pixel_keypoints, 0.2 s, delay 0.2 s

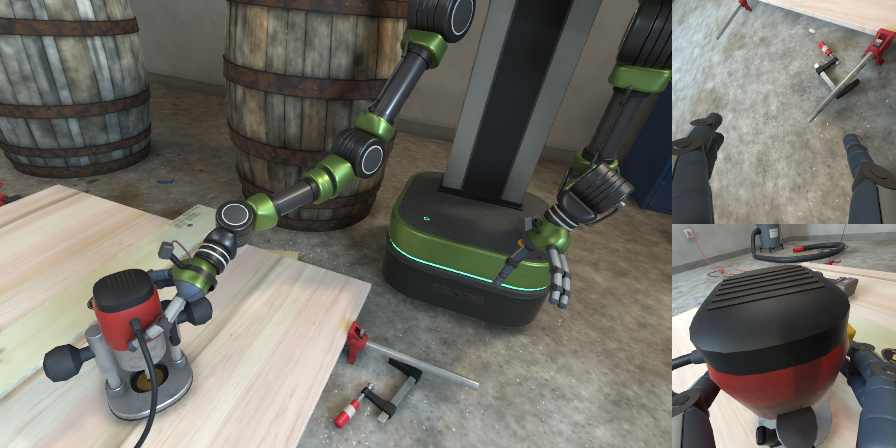R -350 160 638, -81 56 -16, -47 -47 74, 113, tips 0 -66 145, 12 65 146, -12 64 147. L 383 131 738, -41 91 -7, -33 -7 94, 126, tips 0 75 145, 12 -74 147, -12 -74 147. Camera 773, 8 -84 -53

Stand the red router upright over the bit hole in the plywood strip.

R363594524307691532298612507t500500500i500500500m500501500 L709514500
